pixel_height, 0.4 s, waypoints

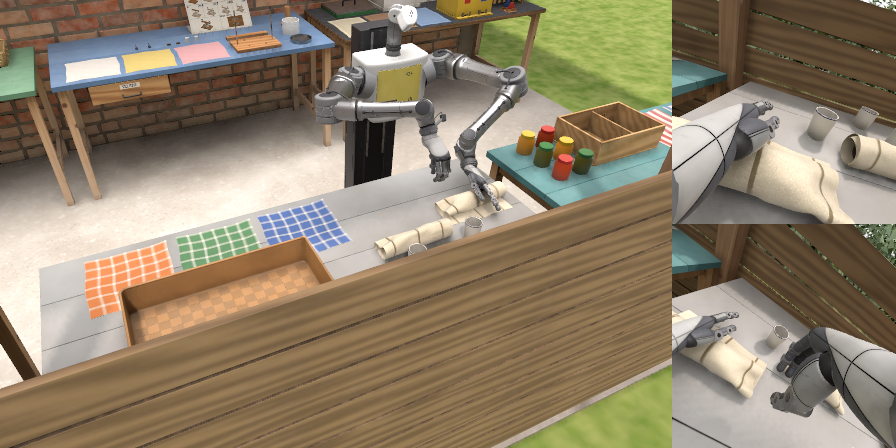R 370 1031 1585, 0 100 0, 42 0 -91, 32, tips 15 26 134, 25 75 135, 6 75 135, -11 76 131. L 492 1147 1574, -46 63 -63, -78 4 62, 40, tips 30 -104 101, 29 -155 104, 5 -166 110, -20 -158 104. Base. Camera 1188, 0 62 78, 100 0 0

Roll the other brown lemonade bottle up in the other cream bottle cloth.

R437173157t500500500i500501500r500500500 L467194071497500505501t500500501i500500500m500500500r501501501 B500500500
